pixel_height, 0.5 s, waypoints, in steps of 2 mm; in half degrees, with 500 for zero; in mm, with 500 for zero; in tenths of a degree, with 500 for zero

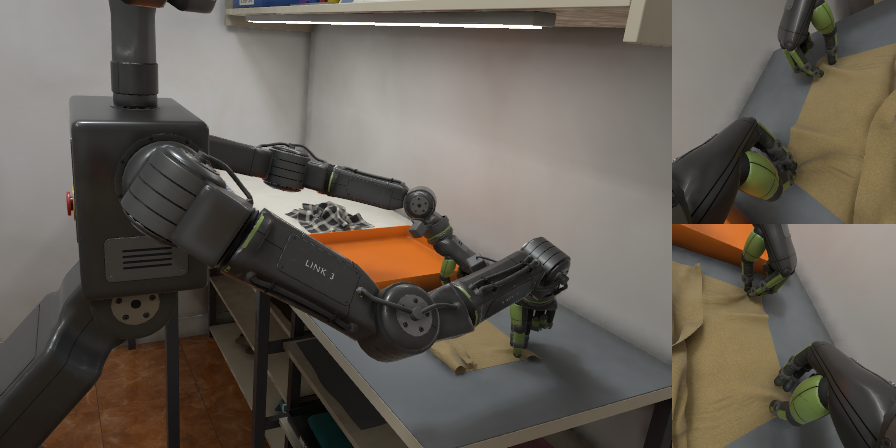R 370 502 934, 1 100 -1, 35 1 94, 17, tips 13 25 126, 21 57 125, 4 57 125, -10 41 61, -21 40 55. L 298 504 1110, 3 100 0, -94 2 35, 0, tips 15 -34 123, 23 -43 123, 6 -41 122, -10 -43 56, -22 -42 51. Base. Camera 1318, 2 30 95, 100 -7 0

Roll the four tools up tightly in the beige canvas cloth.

R516343407501500500483t502514497i500500500m500500500r500500500l500500500 L458300406500500500500t501490497i498504498m499503498r500500500l501501501 B500500500
